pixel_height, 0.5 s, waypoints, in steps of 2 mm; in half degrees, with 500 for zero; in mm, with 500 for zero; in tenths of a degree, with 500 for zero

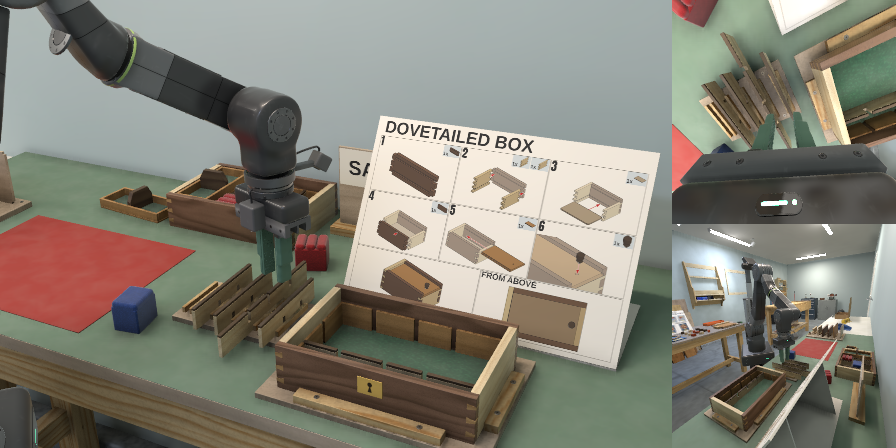R -99 559 1056, 0 100 -1, 68 -1 -73, 26. Base. Camera 1504, -1 42 91, 100 2 0

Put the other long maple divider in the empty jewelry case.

R264272459500461501500 B500500500
